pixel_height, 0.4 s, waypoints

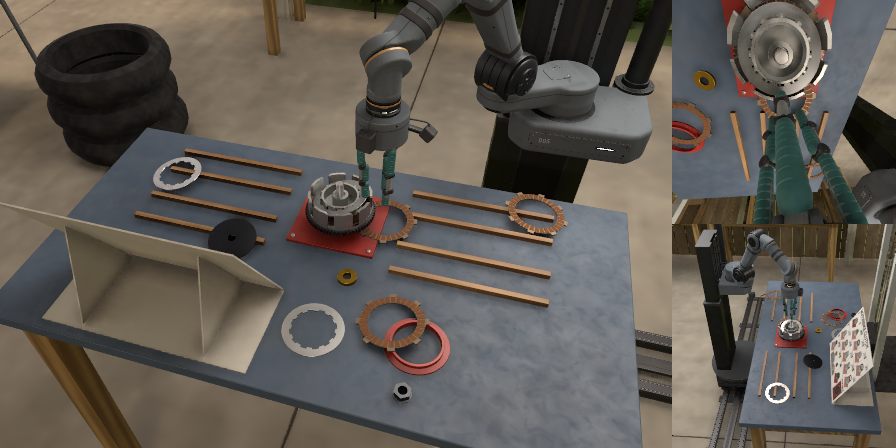R 72 793 892, -1 100 -1, -46 1 89, 39. Base. Camera 893, -1 70 71, 100 2 0

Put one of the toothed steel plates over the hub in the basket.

R377189103
